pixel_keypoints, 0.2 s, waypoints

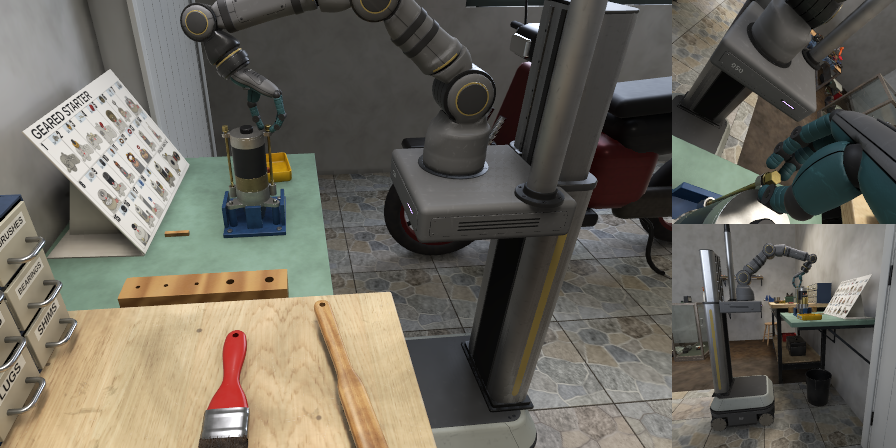R -137 -197 948, 0 85 52, 97 13 -21, 14, tips 13 26 104, 20 53 105, 5 52 105. Base. Camera 1379, 0 -85 -53

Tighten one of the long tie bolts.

R426259500425350499437353501t500504500i500495500m500495500 B500500500
